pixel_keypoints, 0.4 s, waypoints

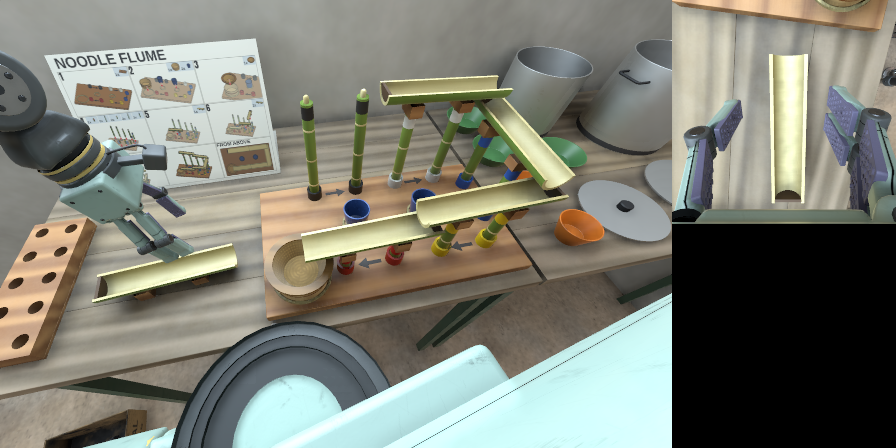R -261 9 442, 22 51 83, 31 77 -56, 76. Base. Head -22 54. Camera 508, 0 -59 -81

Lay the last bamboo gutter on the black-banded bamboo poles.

R247498578318518558315588565
